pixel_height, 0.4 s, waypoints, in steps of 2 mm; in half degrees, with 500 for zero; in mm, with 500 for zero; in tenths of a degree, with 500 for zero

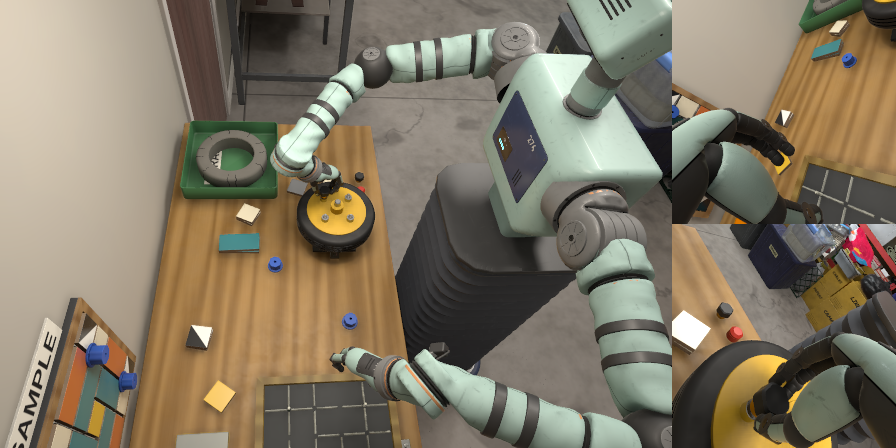R 50 889 705, 0 100 0, 92 0 39, 22, tips 13 22 104, 20 57 105, 5 56 106. L 109 795 219, 0 100 0, 86 -1 -51, 47, tips 13 -9 105, 20 -69 106, 6 -69 105. Base. Camera 1898, 7 83 56, 100 -9 0

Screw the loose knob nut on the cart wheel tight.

R323190504500596500485t502513496i499494498m500495498 L357373551500500500501t500500500i500500500m500501500 B500501500
